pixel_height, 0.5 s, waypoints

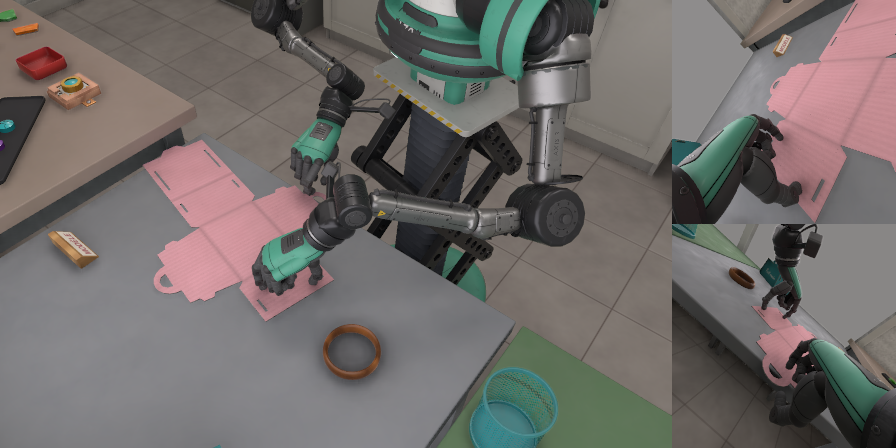R -40 752 787, -13 95 -27, -44 -30 -85, 22, tips 16 21 107, 17 72 108, 6 44 74, -10 40 66, -21 39 59. L -85 748 557, -1 100 0, 99 1 13, 47, tips 14 -4 121, 15 -89 123, 6 -43 74, -10 -40 67, -21 -39 59. Base. Camera 762, 0 73 68, 100 0 0

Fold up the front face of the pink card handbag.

R313197002500500500501t500500500i499500500m500500500r500500500l500500500 L288286002501501500484t497494500i501501501m500500500r499500500l500500500 B500500500
